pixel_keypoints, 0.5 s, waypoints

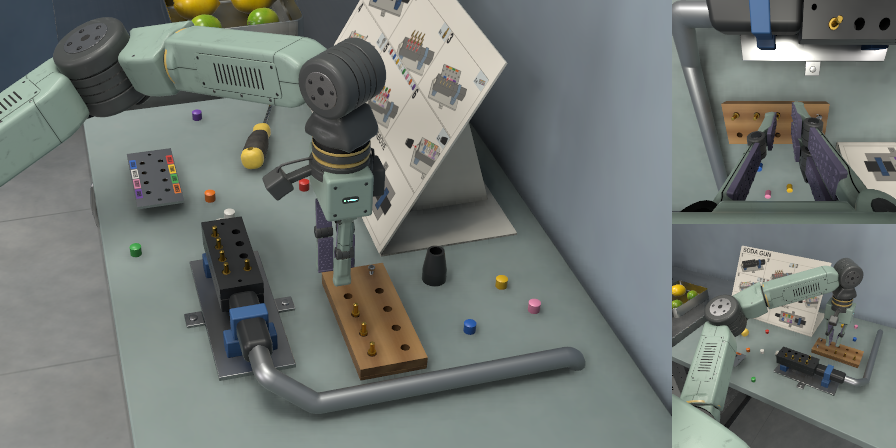R 3 46 1304, -1 80 60, -25 -58 77, 18. Camera 905, 0 -80 -60

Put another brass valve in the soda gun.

R525469511528608511519577511
